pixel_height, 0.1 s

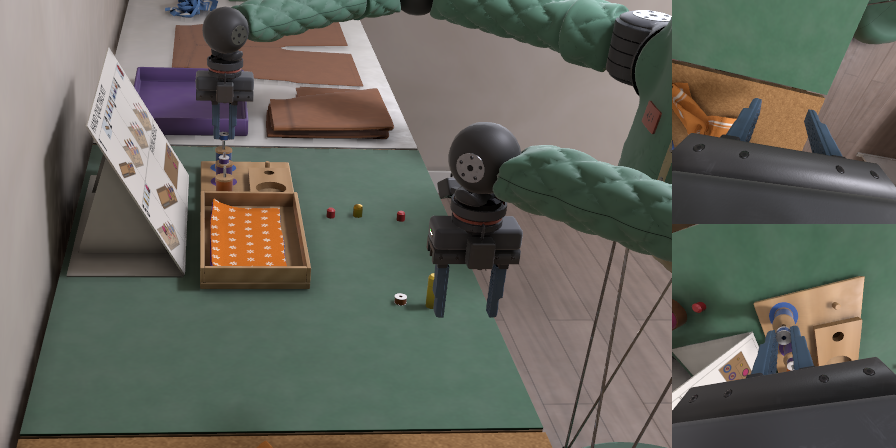R -176 801 2089, 0 100 0, 99 0 10, 18. L 211 710 1270, 0 100 0, 99 0 11, 59. Camera 891, 3 43 90, 100 -6 0

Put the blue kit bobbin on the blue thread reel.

R223133087500500500494 L465305182500500500500
